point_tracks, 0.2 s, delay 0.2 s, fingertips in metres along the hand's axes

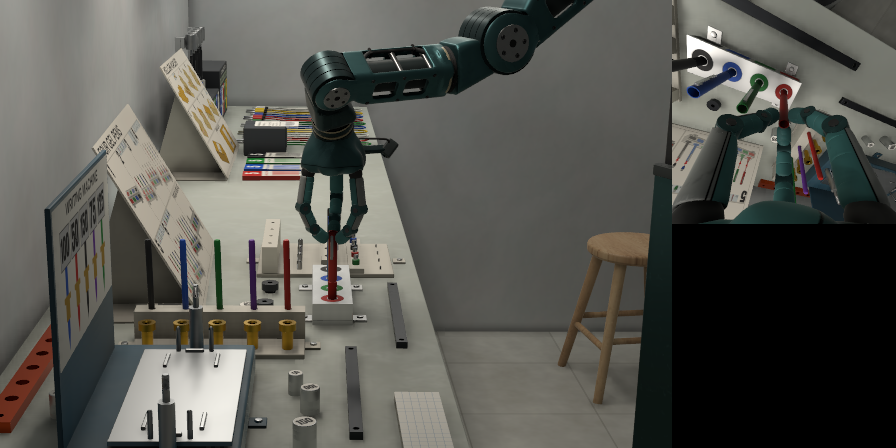R -5 12 1650, -1 97 25, -11 24 -96, 13, tips 0 -15 153, 13 7 153, -13 7 153. Base. Camera 564, 1 -97 -25
0: (332.6, 150.7, 1.620)
1: (332.9, 228.1, 1.666)
2: (330.4, 233.9, 1.633)
3 thumb: (0.000, -0.015, 0.153)
4 index: (0.013, 0.007, 0.153)
5 middle: (-0.013, 0.007, 0.153)
base: (0.000, 0.000, 0.000)

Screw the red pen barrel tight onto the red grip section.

0: (332.3, 151.2, 1.620)
1: (321.6, 229.0, 1.663)
2: (342.6, 233.9, 1.636)
3 thumb: (0.000, -0.019, 0.153)
4 index: (0.016, 0.009, 0.153)
5 middle: (-0.016, 0.010, 0.153)
